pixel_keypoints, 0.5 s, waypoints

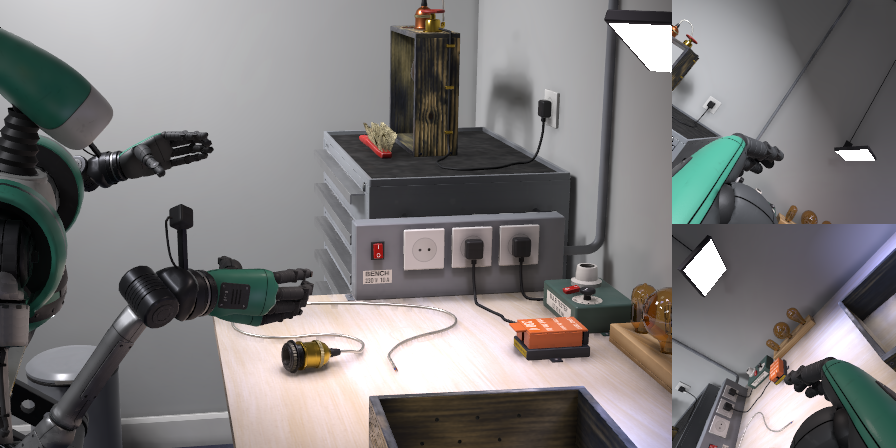R -99 64 1553, 14 -16 98, 98 19 -10, 96, tips 15 -12 123, 21 106 124, 4 106 125, -13 107 122, -28 104 102. L -290 -130 2108, 73 21 -65, -62 58 -52, 96, tips 15 12 123, 21 -106 124, 4 -106 125, -13 -107 122, -28 -104 102. Camera 1455, 0 -97 -24

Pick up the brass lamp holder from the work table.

R410595500 L320385491339433495375386485t500487501i500514502m500513500r500514500l500509504
